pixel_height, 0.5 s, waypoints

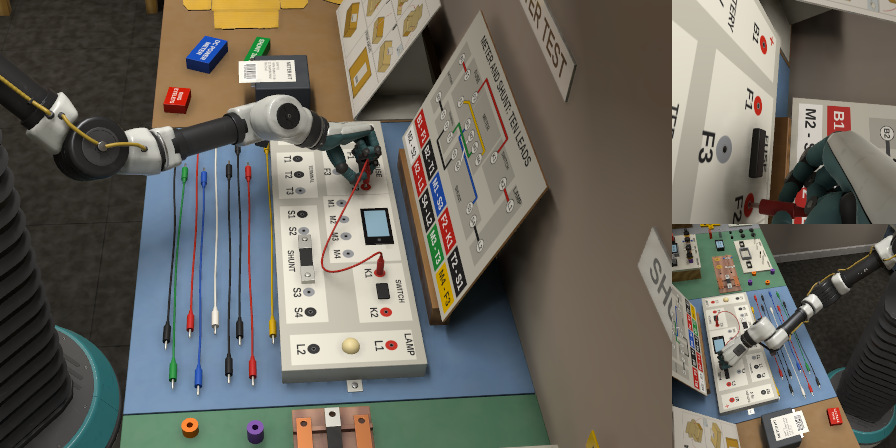R 99 1070 1235, 59 73 -35, 57 -7 82, 1, tips 17 35 106, 19 55 109, 6 45 62, -11 43 55, -22 42 50. Base. Camera 1131, 2 69 72, 100 -3 0

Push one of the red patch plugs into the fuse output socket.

R368178055502501493499t505529479i507473476m500500501r500500501l500500500 B500500500
